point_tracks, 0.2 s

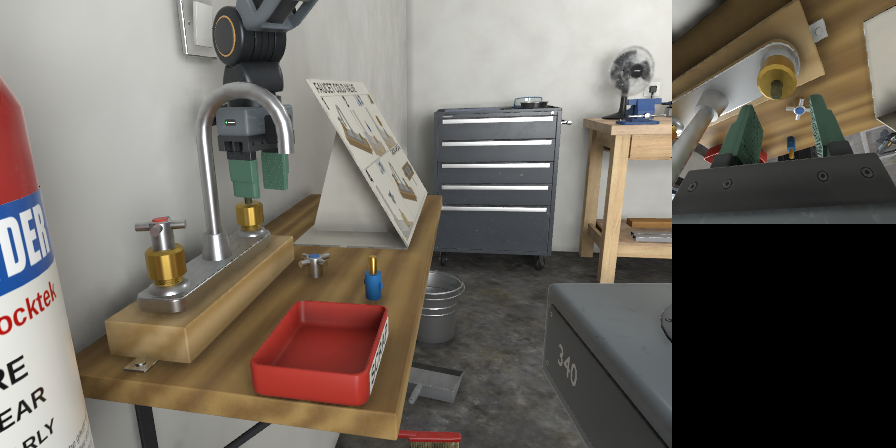R -102 -54 654, 4 96 27, 53 -25 81, 50. Base. Camera 240, -4 -96 -26
0: (253.0, 92.5, 0.622)
1: (243.1, 188.1, 0.626)
2: (276.5, 179.0, 0.682)
base: (0.000, 0.000, 0.000)

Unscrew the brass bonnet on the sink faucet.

0: (240.7, 96.9, 0.632)
1: (229.5, 190.8, 0.638)
2: (266.7, 181.9, 0.691)
